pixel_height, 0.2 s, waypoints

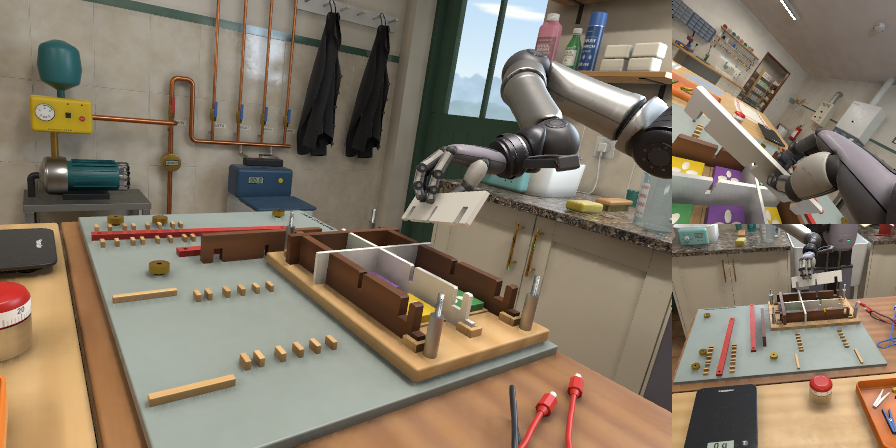R 150 109 610, -50 82 -29, -86 -50 6, 8, tips 12 31 104, 18 46 105, 4 58 106, -10 49 103. Base. Camera 261, 3 25 97, 99 -12 0

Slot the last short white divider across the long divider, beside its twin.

R433199153503526473492t500504499i500497499m500500500r500499500 B499501500
